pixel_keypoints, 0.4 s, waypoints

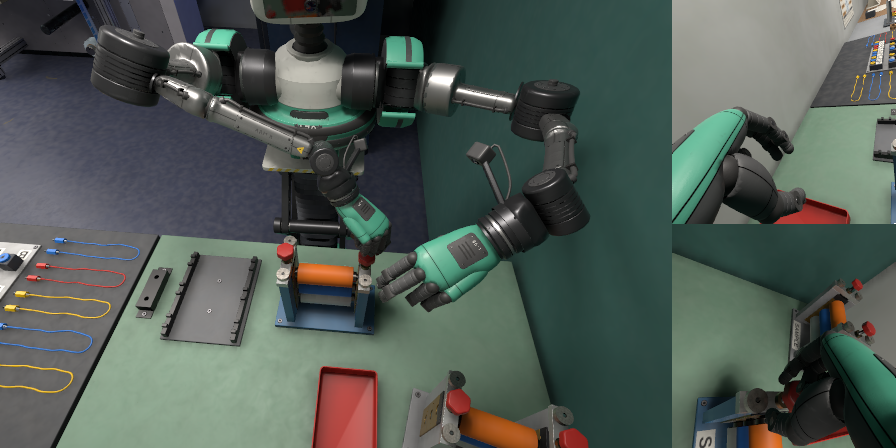R 67 45 727, -2 63 77, 83 45 -34, 17, tips 14 24 124, 15 69 126, 6 44 74, -10 40 66, -21 39 60. L 93 84 502, -42 51 75, 78 -23 58, 38, tips 15 -20 125, 24 -73 125, 6 -74 125, -10 -40 66, -22 -39 60. Base. Camera 849, 1 -62 -78

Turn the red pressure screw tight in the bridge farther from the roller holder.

R539503454526553460539563462t502501500i500499500m500500500l500500500 L615532498575577501545599496t500500500i500499500m500500500r500500500l500500500 B500500500
